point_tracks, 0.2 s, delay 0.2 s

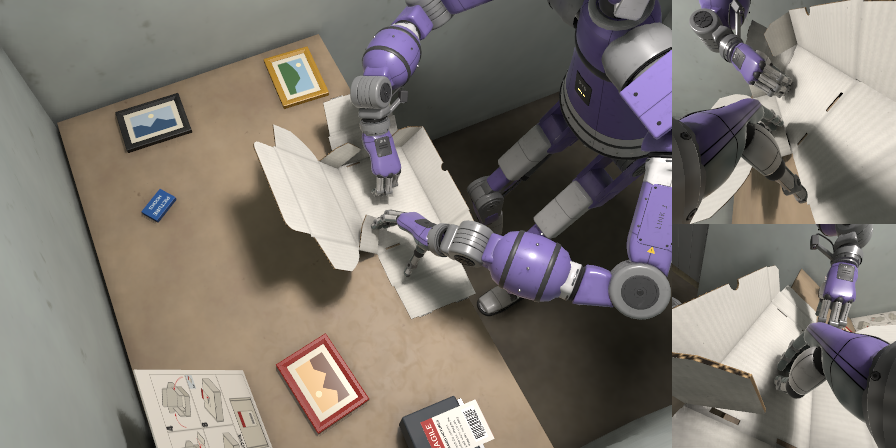R 107 -100 1472, -9 49 87, 35 83 -43, 12, tips 15 35 122, 21 60 124, 4 66 125, -13 67 122. L 129 51 1368, -47 53 70, 40 84 -36, 96, tips 15 12 123, 21 -106 124, 4 -107 125, -13 -106 122. Base. Camera 2092, 0 -44 -90
0: (390.2, 149.1, 1.368)
1: (378.8, 174.2, 1.479)
2: (384.2, 185.4, 1.465)
3: (0.015, 0.035, 0.122)
4: (0.021, 0.060, 0.124)
5: (0.004, 0.066, 0.125)
6: (-0.013, 0.067, 0.122)
10: (427.3, 216.7, 1.284)
11: (407.1, 270.2, 1.347)
12: (383.5, 224.0, 1.389)
13: (0.015, 0.012, 0.123)
14: (0.021, -0.106, 0.124)
15: (0.004, -0.107, 0.125)
16: (-0.013, -0.106, 0.122)
base: (0.000, 0.000, 0.000)

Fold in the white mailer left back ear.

0: (389.8, 150.6, 1.375)
1: (376.6, 171.1, 1.492)
2: (385.7, 190.2, 1.468)
3: (0.015, 0.020, 0.125)
4: (0.022, 0.075, 0.127)
10: (419.2, 216.5, 1.295)
11: (399.6, 269.6, 1.358)
12: (376.5, 223.8, 1.400)
13: (0.015, 0.011, 0.124)
14: (0.021, -0.107, 0.124)
15: (0.004, -0.106, 0.125)
16: (-0.012, -0.108, 0.121)
